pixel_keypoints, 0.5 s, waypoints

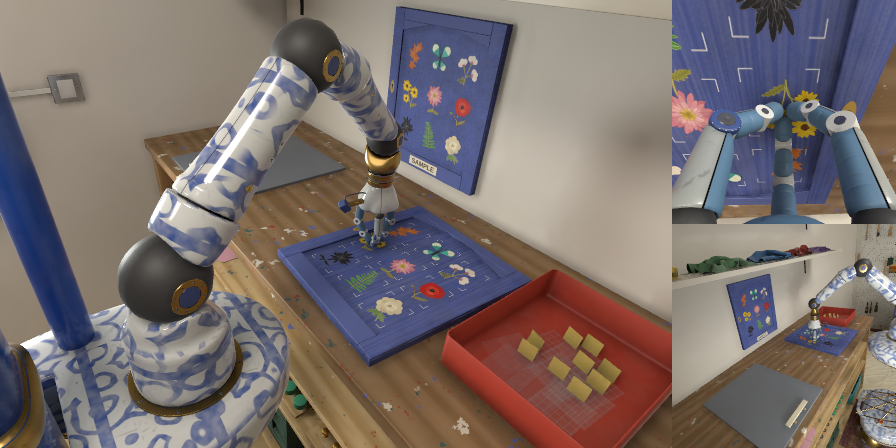R 88 35 1011, -4 84 55, -4 -55 84, 4, tips 0 -10 146, 9 6 146, -9 4 146. Base. Camera 593, 3 -85 -53

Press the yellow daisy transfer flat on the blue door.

R546449494543522492545511497t500497501i501499501m499501501 B500500500
